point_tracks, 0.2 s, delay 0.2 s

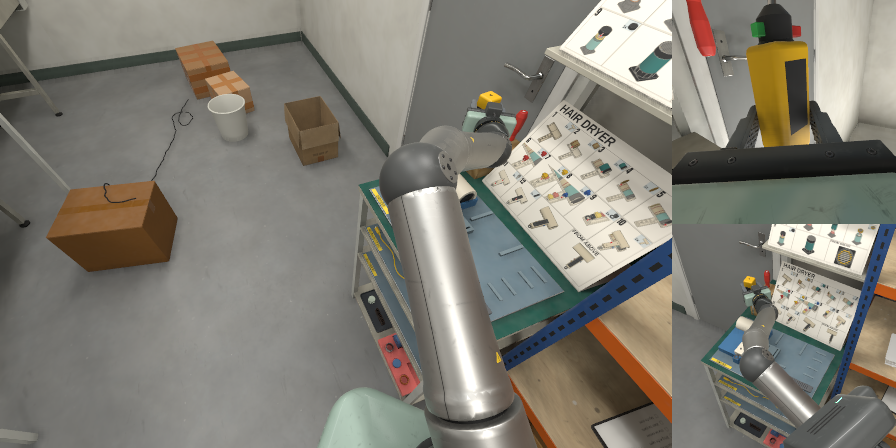R 398 -311 830, 27 -68 68, -96 -22 17, 55. Camera 1546, 0 -62 -78
0: (487.8, 126.9, 0.749)
1: (500.0, 107.8, 0.824)
2: (470.6, 103.5, 0.837)

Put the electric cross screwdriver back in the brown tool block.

0: (509.5, 115.7, 0.786)
1: (518.5, 98.2, 0.860)
2: (493.9, 94.4, 0.872)
